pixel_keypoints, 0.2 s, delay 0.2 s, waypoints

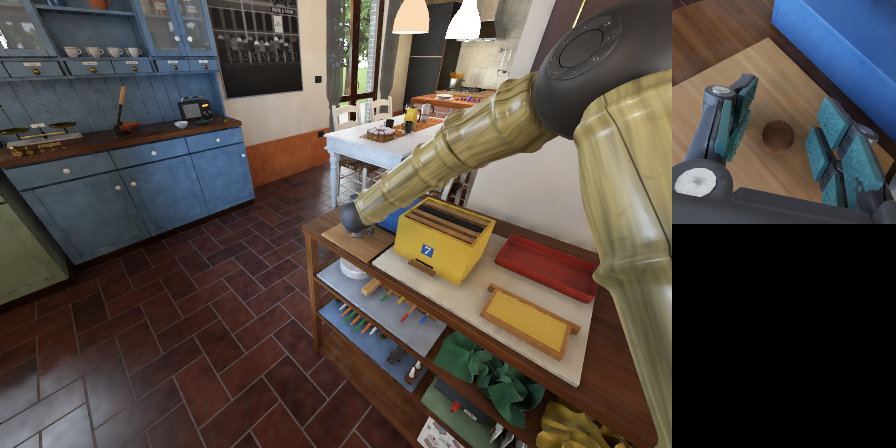R 85 8 885, 13 12 98, 98 10 -15, 57. Base. Camera 540, 0 -83 -55

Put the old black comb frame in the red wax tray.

R523490485514496486533499488 B500500500
